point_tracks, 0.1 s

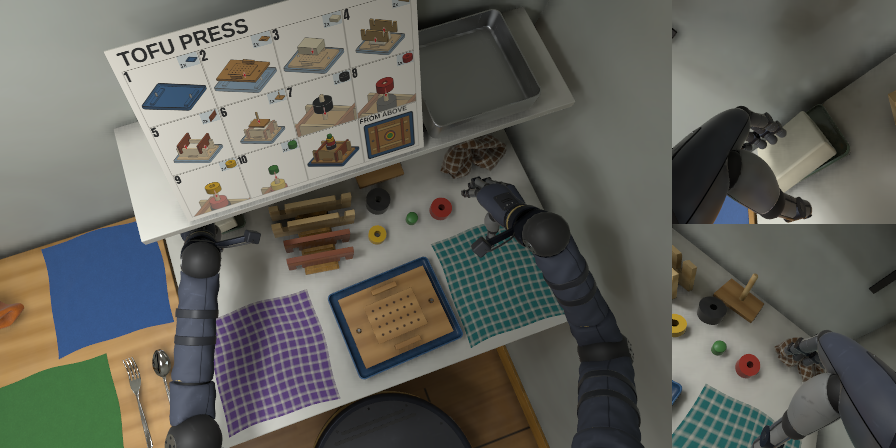R 295 -15 1059, -1 30 96, -33 -90 28, 96, tips 15 -12 123, 21 106 124, 4 106 125, -13 107 122, -28 104 102. L -274 11 1148, -4 22 97, 34 92 -19, 79, tips 15 0 125, 21 -94 126, 4 -93 126, -13 -94 122, -27 -93 107. Base. Camera 1180, 1 -30 -96
0: (496.0, 195.4, 0.944)
1: (489.9, 241.4, 1.043)
2: (466.8, 190.8, 1.075)
3: (0.015, -0.012, 0.123)
4: (0.021, 0.106, 0.124)
5: (0.004, 0.106, 0.125)
6: (-0.013, 0.107, 0.122)
7: (-0.028, 0.104, 0.102)
10: (200.2, 215.1, 1.031)
11: (218.6, 248.3, 1.139)
12: (205.5, 207.5, 1.158)
13: (0.015, 0.000, 0.125)
14: (0.021, -0.094, 0.126)
15: (0.004, -0.093, 0.126)
16: (-0.013, -0.094, 0.122)
17: (-0.027, -0.093, 0.107)
base: (0.000, 0.000, 0.000)

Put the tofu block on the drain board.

0: (496.1, 195.4, 0.944)
1: (489.9, 241.3, 1.043)
2: (466.9, 190.7, 1.075)
10: (198.3, 209.9, 1.034)
11: (218.7, 247.8, 1.139)
12: (202.6, 200.6, 1.163)
13: (0.015, 0.011, 0.124)
14: (0.021, -0.105, 0.125)
15: (0.004, -0.105, 0.125)
16: (-0.013, -0.106, 0.121)
17: (-0.028, -0.104, 0.103)
